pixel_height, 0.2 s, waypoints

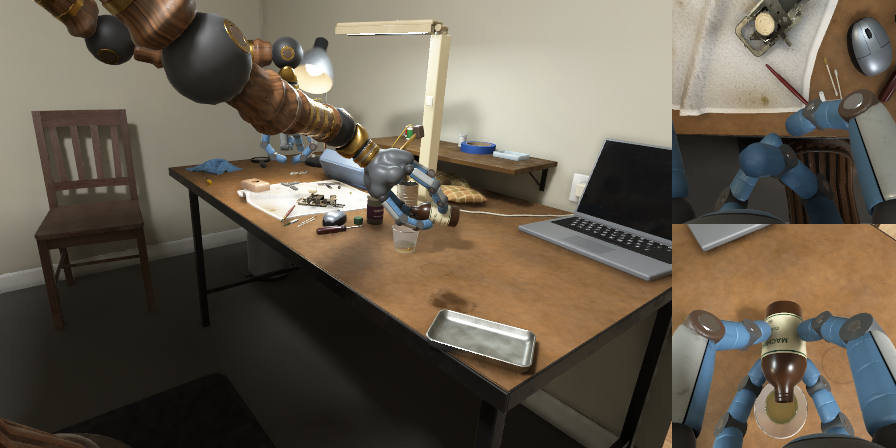R 219 299 932, 77 63 -7, -51 55 -67, 46, tips 0 -32 178, 32 0 179, 0 33 179, -33 0 179. L -126 251 1203, 0 100 0, 99 0 -15, 13, tips 0 16 163, 145 0 158, 0 -16 163, 26 0 113. Camera 398, 1 34 94, 100 -2 0

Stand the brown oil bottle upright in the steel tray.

R434213101504504508485t500511495i482500492m498483493r519503491 L288162147500500500499i501500500m500500500r500500500
